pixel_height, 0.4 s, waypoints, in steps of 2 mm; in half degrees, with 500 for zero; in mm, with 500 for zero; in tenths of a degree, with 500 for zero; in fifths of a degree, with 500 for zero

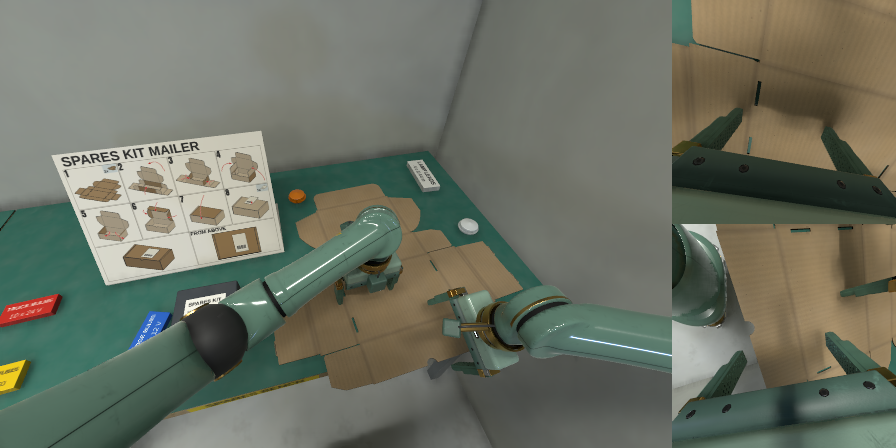R 214 534 212, -25 92 30, -26 -36 90, 110. L 65 554 313, -2 100 2, 95 1 30, 110. Base. Head 0 47. Camera 1381, 0 73 68, 100 0 0

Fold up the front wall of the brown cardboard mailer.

R446332422503498504500 L364291410500500500500 B500500500 E500500
